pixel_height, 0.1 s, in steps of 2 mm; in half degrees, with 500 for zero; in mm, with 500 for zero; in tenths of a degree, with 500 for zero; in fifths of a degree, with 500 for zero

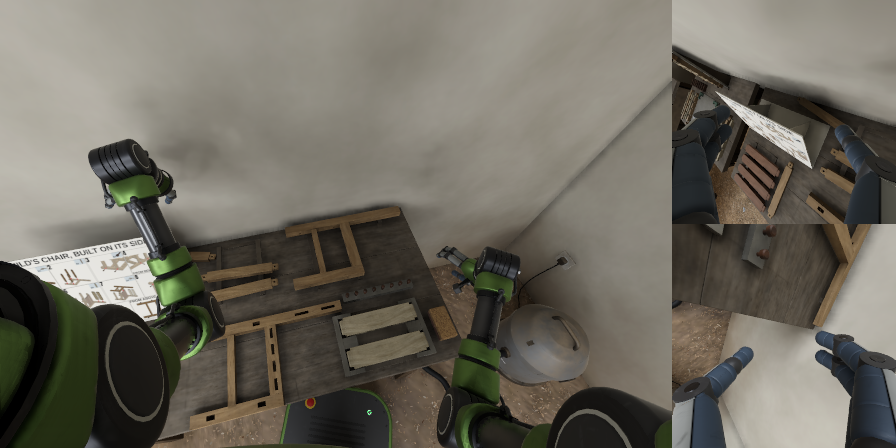R 364 814 410, -28 72 64, -57 -66 49, 68, tips 0 -43 146, 12 42 147, -12 42 147. L -517 577 477, -68 71 17, 69 56 46, 116, tips 0 67 145, 12 -66 147, -12 -66 147. Base. Head 8 55. Camera 1770, 0 82 57, 100 0 0

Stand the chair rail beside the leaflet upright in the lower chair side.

R444260482502479489501t500499500i500500500m500500500 L140199597500500500501t500500500i500500500m500500500 B500500500
